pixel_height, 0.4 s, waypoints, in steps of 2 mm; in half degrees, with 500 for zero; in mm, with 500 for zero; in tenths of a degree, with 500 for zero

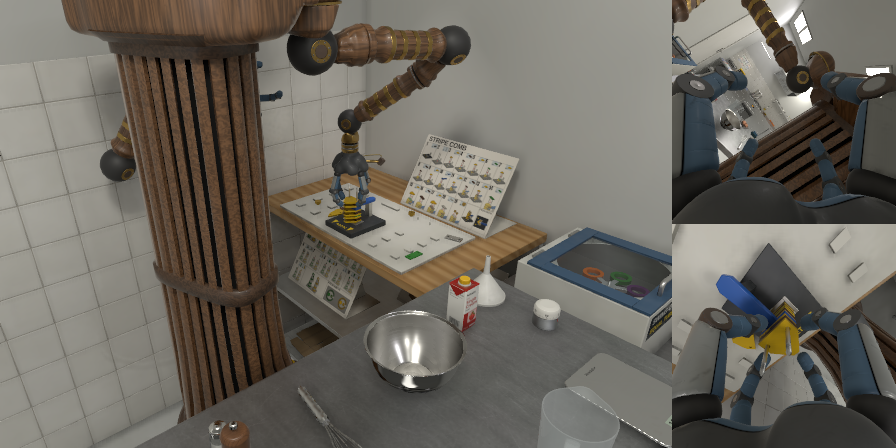R 36 728 1705, 0 100 0, -78 0 -62, 69, tips 0 -45 178, 45 0 179, 0 44 179, -45 0 179. L -258 327 1670, 66 -30 -69, 3 -90 43, 138, tips 0 79 179, 78 0 179, 0 -79 179, -78 0 179. Base. Camera 1714, -1 44 90, 100 2 0

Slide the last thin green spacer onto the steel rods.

R349190509500500500495t500502500i499500500m500498500r502500500 L257089694500500500501t500500500i500500500m500500500r500500500 B500500500
